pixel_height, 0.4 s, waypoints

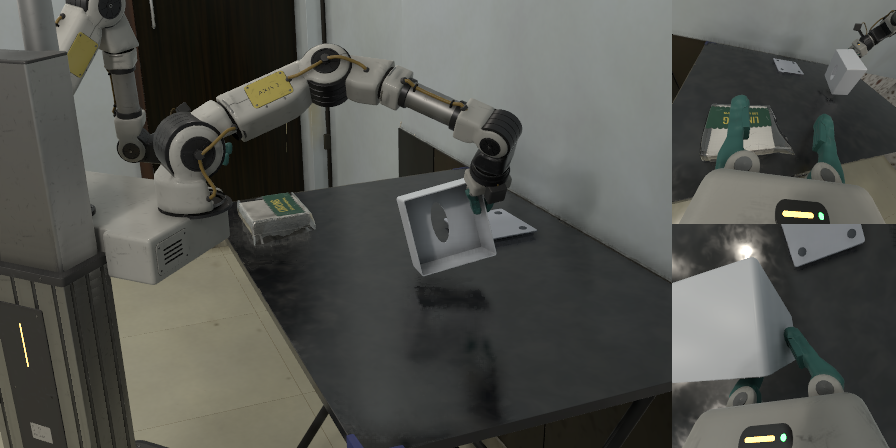R 251 528 1426, -4 85 53, 96 -11 25, 2. L -258 487 1692, 99 15 4, 4 -1 -100, 72. Camera 673, -1 36 93, 100 4 0

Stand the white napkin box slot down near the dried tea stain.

R479194165475482482498 L224152187500500500500
